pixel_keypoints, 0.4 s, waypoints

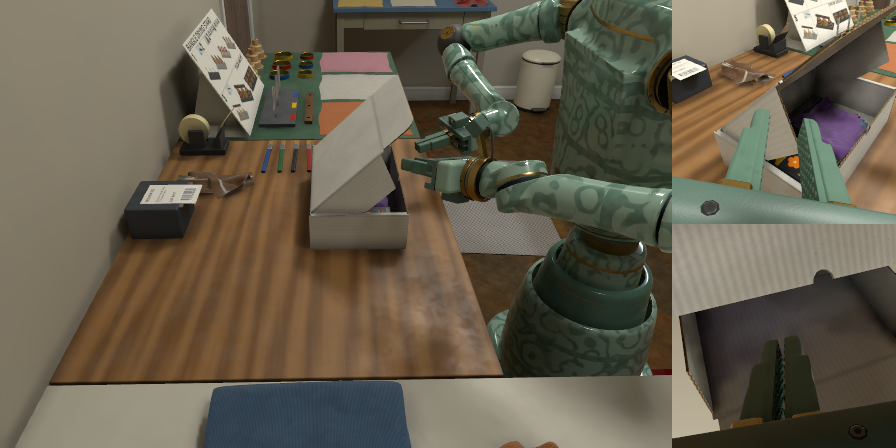R 194 -176 1173, -93 33 -18, 34 54 -77, 4. L 137 -104 906, -64 -25 73, 77 -12 63, 23. Base. Camera 648, 0 -82 -57

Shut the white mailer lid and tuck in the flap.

R630359500581378502587387498 L620422481585399492566388496 B500500500
